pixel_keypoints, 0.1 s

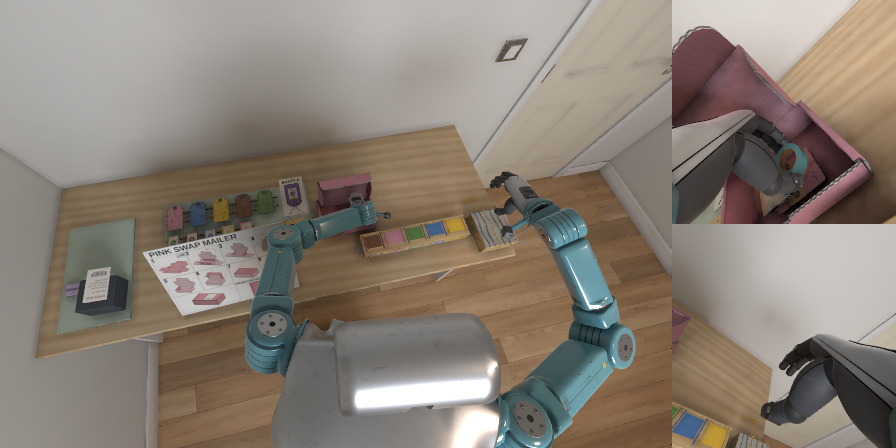R 441 -72 852, -4 11 99, -4 -99 11, 55, tips 15 12 124, 21 82 125, 4 82 126. L 78 -48 1213, -2 42 91, 23 88 -40, 41, tips 14 -20 124, 21 -75 126, 4 -76 125. Base. Camera 1151, 2 -41 -91

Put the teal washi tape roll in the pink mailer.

R686444500660482499657437500t500500500i500500500m500500500 L520462523520491524517476518t502486498i499515497m500499500 B500500500
